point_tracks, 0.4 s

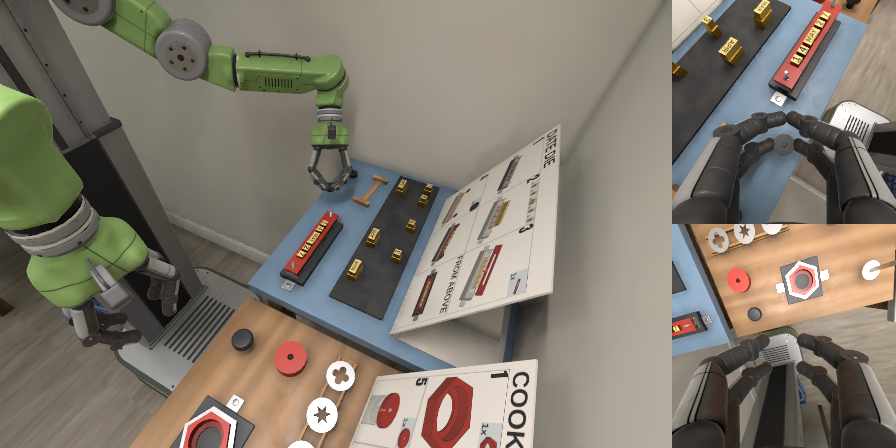R -244 111 404, 3 69 73, -64 57 -51, 30, tips 18 -23 147, 18 22 146, -18 22 146, -18 -23 147. L -13 -94 790, 1 98 20, -100 2 -4, 0, tips 18 9 143, 18 -5 141, -18 -17 145, -18 18 145. Base. Camera 566, 2 -69 -72
0: (84.4, 252.2, 0.317)
1: (159.7, 297.6, 0.417)
2: (122.3, 325.6, 0.392)
3: (0.018, -0.023, 0.147)
4: (0.018, 0.022, 0.146)
5: (-0.018, 0.022, 0.146)
6: (-0.018, -0.023, 0.147)
10: (329.0, 134.7, 0.766)
11: (325.5, 185.1, 0.790)
12: (333.6, 185.0, 0.791)
13: (0.018, 0.009, 0.143)
14: (0.018, -0.005, 0.141)
15: (-0.018, -0.017, 0.145)
16: (-0.018, 0.018, 0.145)
base: (0.000, 0.000, 0.000)

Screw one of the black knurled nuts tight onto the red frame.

0: (83.6, 252.9, 0.317)
1: (159.4, 297.9, 0.417)
2: (121.7, 326.1, 0.391)
4: (0.018, 0.023, 0.147)
5: (-0.018, 0.023, 0.147)
10: (322.8, 138.2, 0.683)
11: (313.1, 193.5, 0.708)
12: (322.0, 194.5, 0.706)
13: (0.018, 0.008, 0.142)
14: (0.018, -0.004, 0.141)
15: (-0.018, -0.004, 0.140)
16: (-0.018, 0.004, 0.140)
